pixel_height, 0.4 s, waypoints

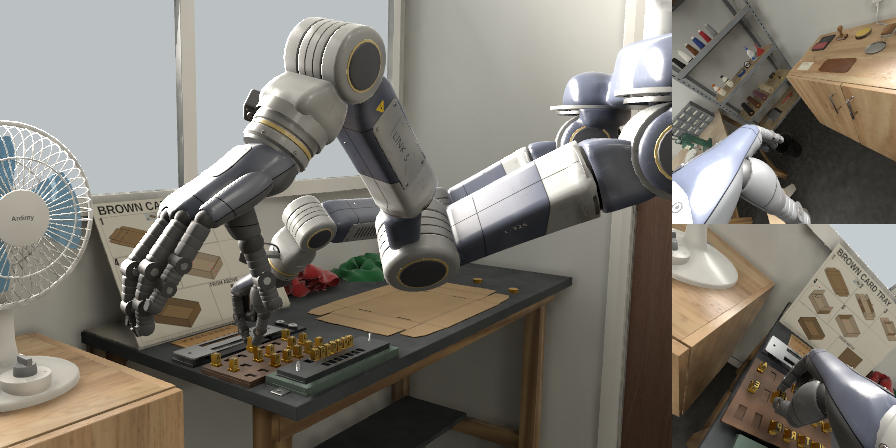R -141 342 1091, -2 100 2, -76 -3 65, 0, tips 15 35 124, 16 56 125, 6 44 70, -10 40 62, -21 40 56. L -106 143 541, 0 100 0, 85 0 52, 96, tips 15 12 123, 21 -106 124, 4 -106 125, -13 -107 122, -28 -104 102. Base. Camera 406, 0 13 99, 100 -1 0

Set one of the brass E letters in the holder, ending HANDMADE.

R294331076500501500500t501511497i501490497m500500495r500501496l500501497 L207304263
